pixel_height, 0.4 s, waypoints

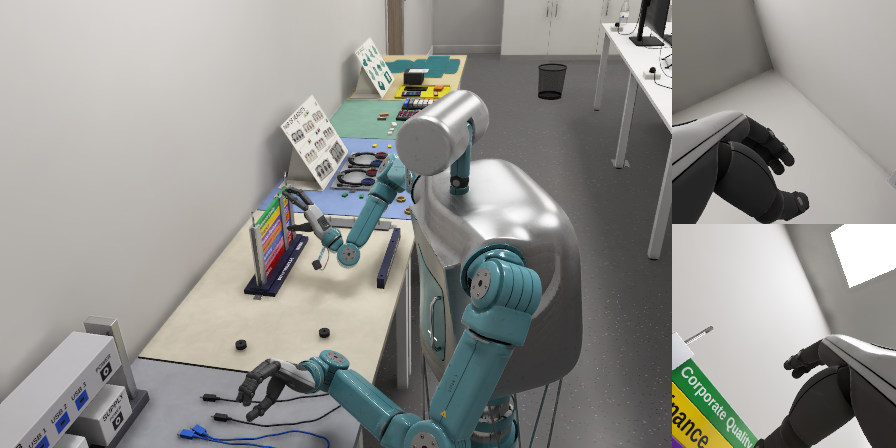R -187 783 1576, -82 -2 57, 1 -100 -1, 96, tips 15 -12 123, 21 106 124, 4 105 125. L -206 785 801, -60 17 -78, 11 98 13, 32, tips 14 -23 125, 21 -70 125, 4 -70 125. Base. Camera 1005, -3 47 88, 100 6 0

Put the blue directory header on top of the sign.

R275201253490496480473t500518501i500482501m500481500 L248405220500500500501t500500500i500500500m500500500 B500500500
